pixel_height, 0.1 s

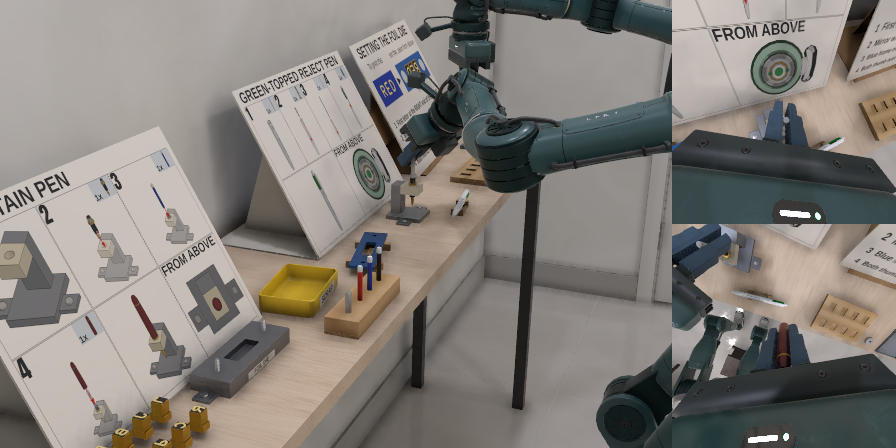R 242 391 1737, 0 100 0, -17 0 99, 15. L 128 471 1651, -44 70 56, 78 -1 62, 6. Camera 579, 0 34 94, 100 0 0

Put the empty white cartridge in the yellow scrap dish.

R466102189500500500499 L407149123500500500494
